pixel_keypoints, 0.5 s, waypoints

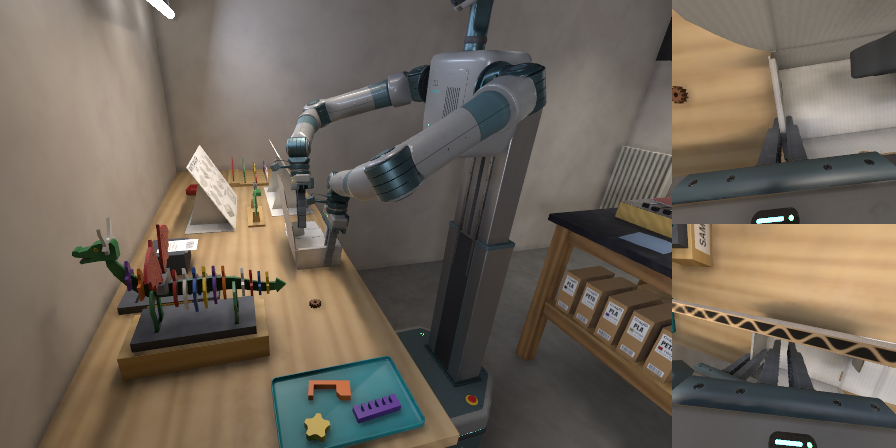R -116 1 1171, 4 100 8, -26 -7 96, 13. L -29 113 1141, -17 92 36, -26 -40 88, 9. Base. Camera 1478, 4 -91 -40

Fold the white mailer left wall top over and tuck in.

R465477469469531453468531443 L496502500489549496490552504 B500500500
